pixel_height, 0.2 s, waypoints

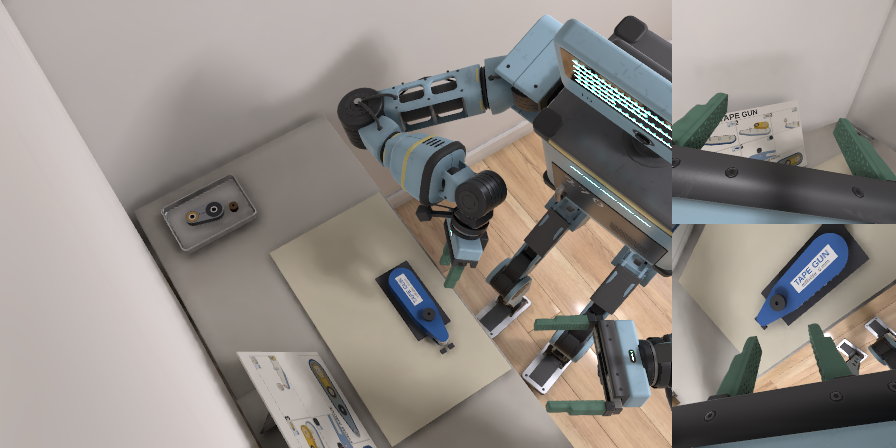R 202 1279 557, -18 93 -31, -4 30 95, 50. L 283 964 277, -100 7 1, 2 11 99, 110. Base. Camera 1444, -1 89 46, 100 2 0

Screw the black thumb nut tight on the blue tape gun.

done
